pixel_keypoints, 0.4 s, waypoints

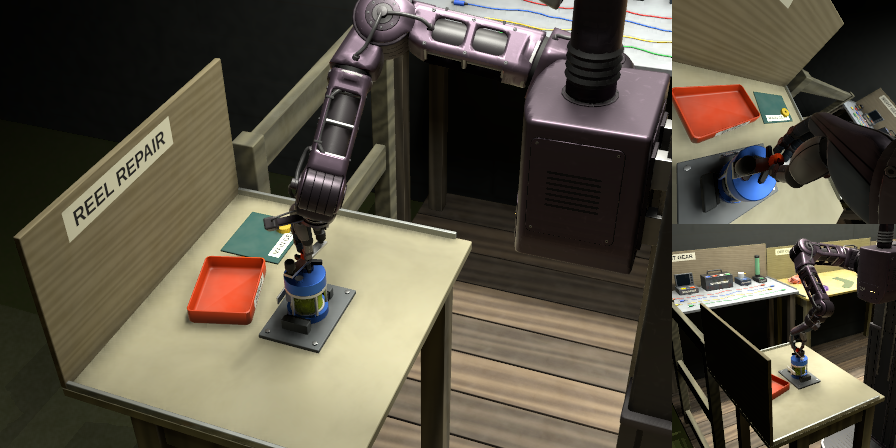R -49 42 1541, 6 80 59, -26 -56 79, 11, tips 13 26 105, 20 50 105, 5 49 105, -8 34 48, -18 35 43. Base. Camera 1075, -6 -80 -59

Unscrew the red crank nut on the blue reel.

R464445500475537506464534494t500513496i499495498m500496498r500501499l501499500 B500500500
